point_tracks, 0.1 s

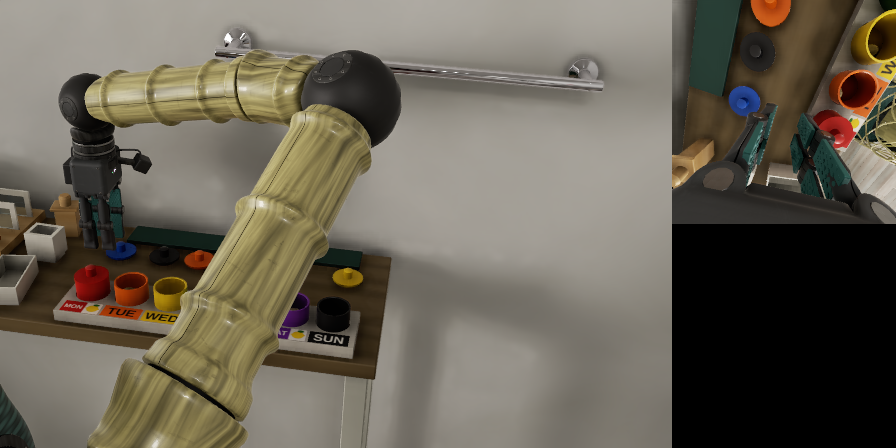R -390 15 1219, -5 87 48, -7 48 -87, 30. Camera 714, 5 -87 -49
0: (95.6, 166.9, 1.161)
1: (108.4, 224.5, 1.241)
2: (97.8, 239.2, 1.197)

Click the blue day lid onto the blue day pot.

0: (104.5, 166.0, 1.204)
1: (116.4, 221.5, 1.285)
2: (106.5, 235.7, 1.241)
